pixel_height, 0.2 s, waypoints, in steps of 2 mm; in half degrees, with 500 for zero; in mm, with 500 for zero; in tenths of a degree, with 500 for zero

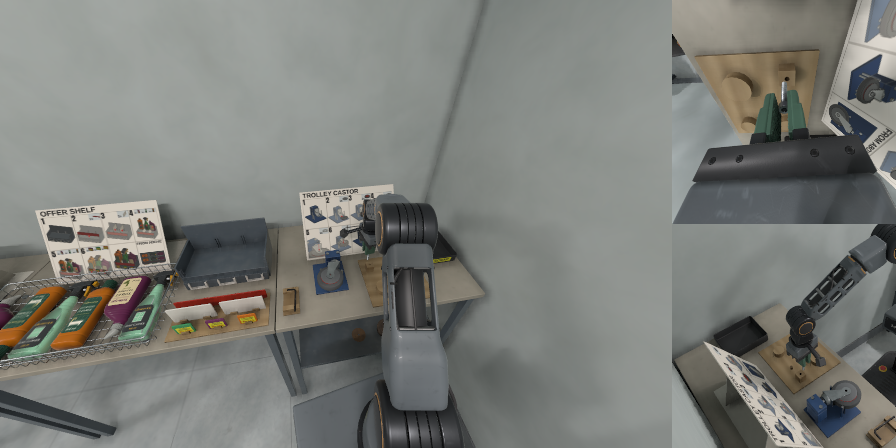R 126 623 612, 0 100 0, -31 0 95, 12. Base. Camera 1582, 0 63 78, 100 0 0

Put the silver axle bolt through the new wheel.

R364248485500499499496 B501500500
